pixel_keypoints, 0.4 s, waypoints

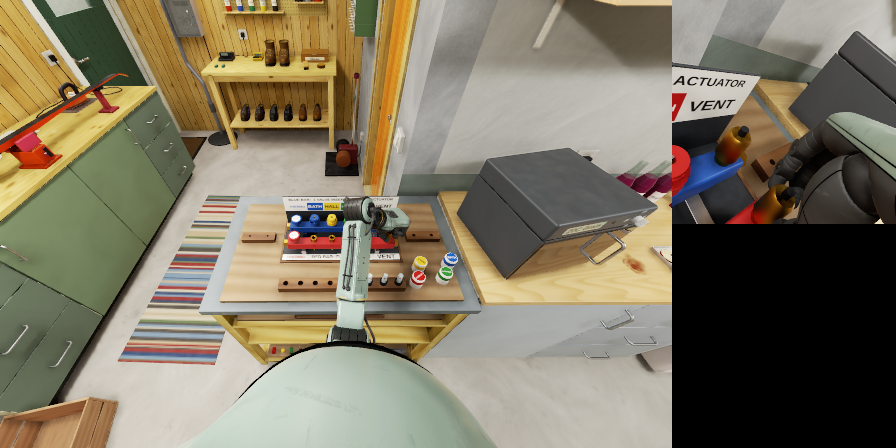R 192 37 875, 13 60 79, 88 -43 18, 18, tips 11 35 147, 32 76 150, 8 70 148, -13 52 67. Base. Head 7 49. Camera 1681, 0 -66 -75

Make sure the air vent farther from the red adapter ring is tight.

R555476483547514483559504487t507493501i499506500m500511501r500498506 B500500500 E500500
